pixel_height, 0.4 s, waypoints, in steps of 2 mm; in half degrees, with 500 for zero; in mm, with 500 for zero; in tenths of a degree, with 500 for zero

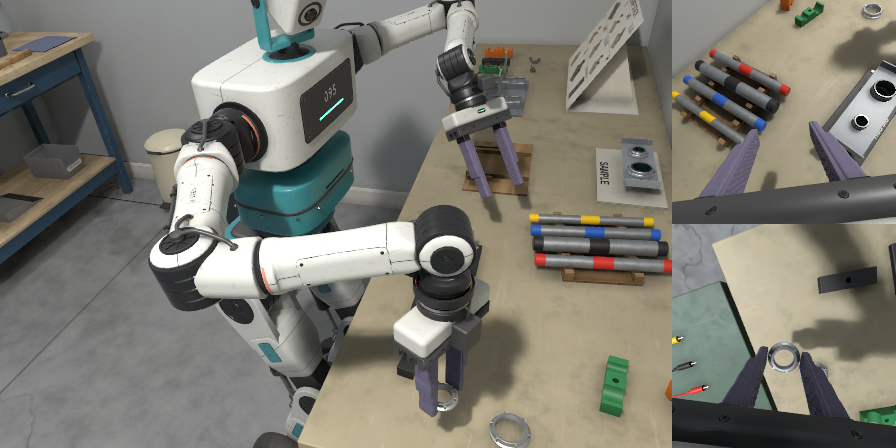R 82 626 465, 0 100 0, 73 0 69, 45. L 273 606 931, 28 80 -53, -88 0 -47, 70. Base. Camera 1584, -6 58 81, 100 10 0

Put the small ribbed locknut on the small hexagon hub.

R410360489500500500490 L500185489500500500500 B500500500
